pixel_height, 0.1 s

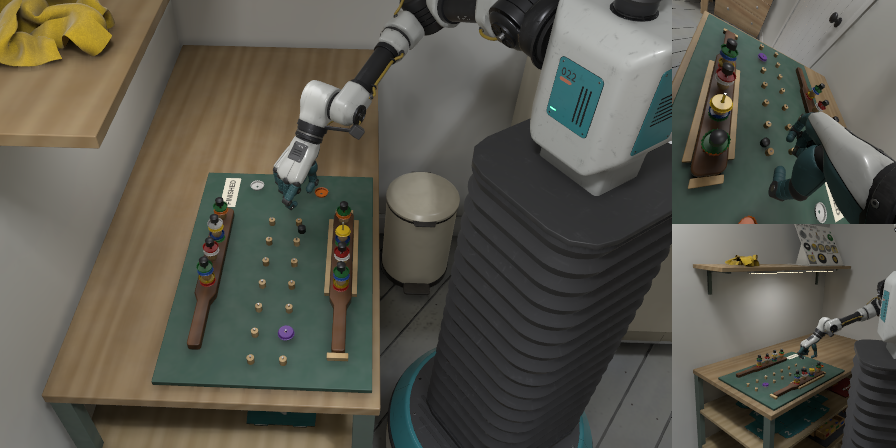R -73 976 1040, 0 100 0, -55 0 -84, 25, tips 17 19 106, 17 75 107, 7 44 74, -10 40 66, -22 39 59. Base. Camera 1048, 0 71 70, 100 0 0

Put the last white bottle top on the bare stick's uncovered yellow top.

R283191057500500500499t500500500i500500500m500500500r500500500l501500500 B500500500
